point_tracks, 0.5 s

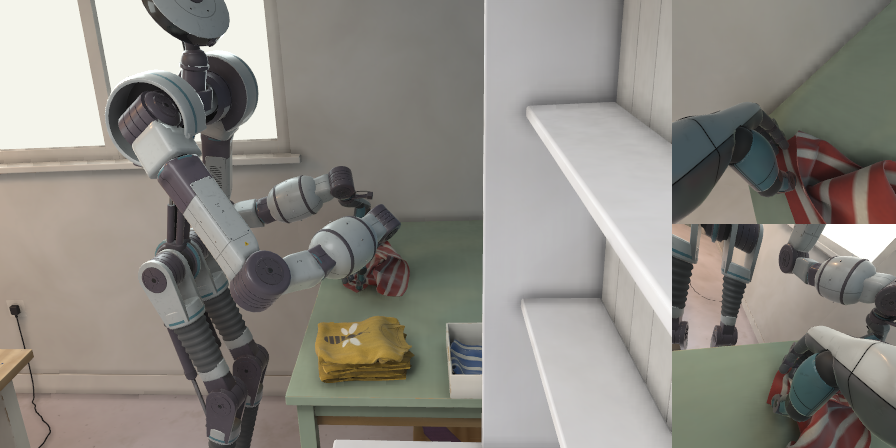R 51 171 2054, 5 91 41, -58 -31 75, 39, tips 22 29 152, 30 88 155, 6 88 155. L 89 32 2421, 5 93 36, -36 35 -87, 42, tips 21 -26 153, 30 -88 155, 5 -89 154. Base. Camera 1685, -7 -93 -35
0: (350.4, 244.1, 2.005)
1: (358.1, 283.8, 2.032)
2: (346.1, 276.5, 2.077)
3: (0.022, 0.029, 0.152)
4: (0.030, 0.088, 0.155)
5: (0.006, 0.088, 0.155)
10: (359.0, 199.9, 2.378)
11: (357.3, 235.2, 2.394)
12: (363.0, 228.9, 2.448)
13: (0.021, -0.026, 0.153)
14: (0.030, -0.088, 0.155)
15: (0.005, -0.089, 0.154)
base: (0.000, 0.000, 0.000)

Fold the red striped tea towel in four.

0: (348.9, 244.5, 2.014)
1: (358.2, 284.5, 2.033)
2: (346.1, 278.3, 2.080)
3: (0.021, 0.027, 0.153)
5: (0.006, 0.088, 0.154)
10: (359.4, 200.8, 2.380)
11: (357.2, 236.1, 2.395)
12: (362.9, 229.9, 2.449)
13: (0.022, -0.027, 0.154)
14: (0.029, -0.089, 0.155)
15: (0.006, -0.089, 0.154)
